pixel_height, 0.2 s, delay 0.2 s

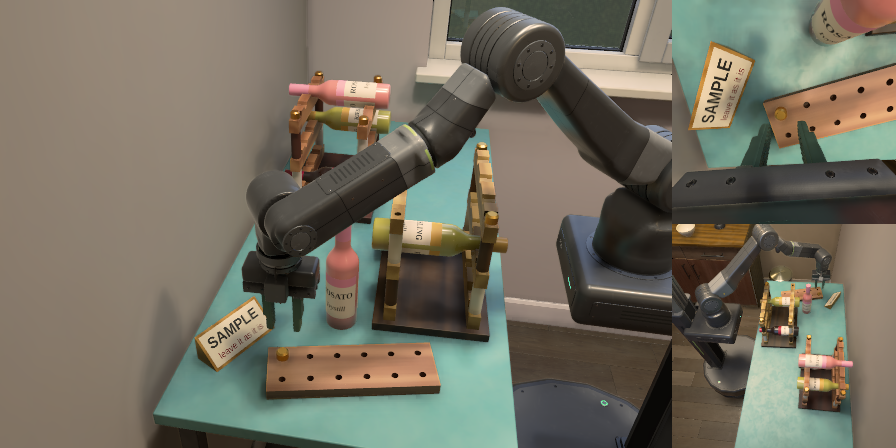R -76 656 703, 1 100 0, 99 0 -14, 33. Base. Camera 757, 1 55 83, 100 -1 0

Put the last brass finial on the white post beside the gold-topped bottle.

R280332076500500501500 B500500500
